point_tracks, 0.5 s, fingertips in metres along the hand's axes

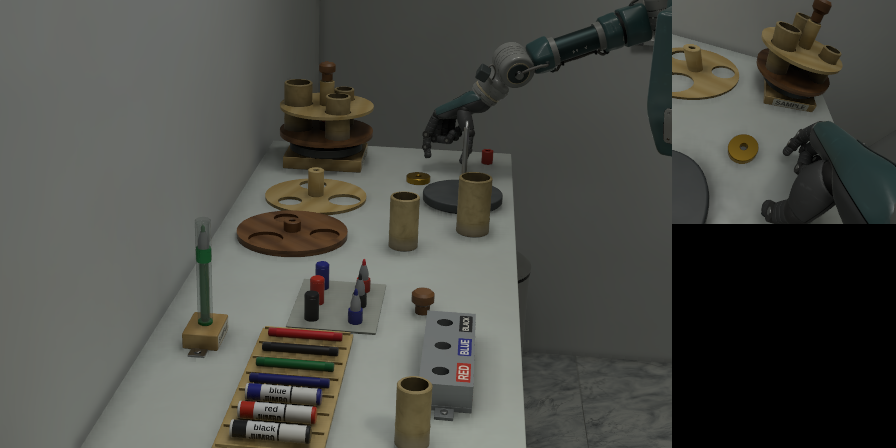R 221 -139 2252, -15 98 12, -86 -19 47, 41, tips 15 8 124, 16 85 125, 6 44 74, -10 41 66, -21 39 60. Base. Camera 723, 2 -93 -36
0: (454.4, 94.3, 2.237)
1: (458.7, 156.2, 2.237)
2: (430.9, 151.3, 2.266)
3 thumb: (0.015, 0.008, 0.124)
4 index: (0.016, 0.085, 0.125)
5 middle: (0.006, 0.044, 0.074)
6 ring: (-0.010, 0.041, 0.066)
7 little: (-0.021, 0.039, 0.060)
base: (0.000, 0.000, 0.000)

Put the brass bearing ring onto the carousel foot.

0: (435.1, 93.3, 2.202)
1: (439.6, 156.2, 2.203)
2: (411.6, 151.2, 2.231)
5 middle: (0.006, 0.044, 0.075)
7 little: (-0.021, 0.039, 0.059)
